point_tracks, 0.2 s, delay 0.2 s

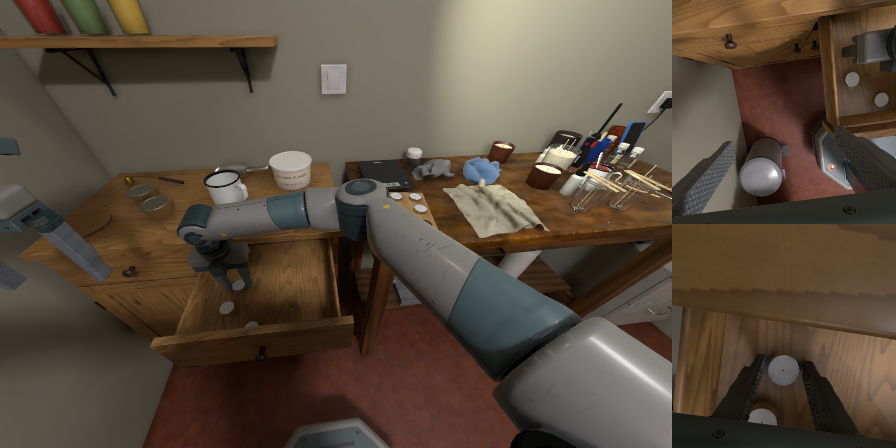R -287 178 661, -1 68 73, 99 -8 9, 49. L -478 90 384, 0 75 66, 99 -8 9, 128. Base. Head -7 41. Camera 589, 0 -75 -66
0: (223.3, 260.8, 0.572)
1: (225.5, 284.6, 0.657)
2: (249.8, 282.1, 0.664)
10: (-16.4, 222.8, 0.305)
11: (103.2, 271.0, 0.391)
12: (7.5, 279.8, 0.377)
base: (0.000, 0.000, 0.000)
head: (-0.123, 0.722)

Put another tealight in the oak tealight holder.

0: (223.2, 260.9, 0.572)
1: (226.4, 284.6, 0.657)
2: (248.7, 282.3, 0.663)
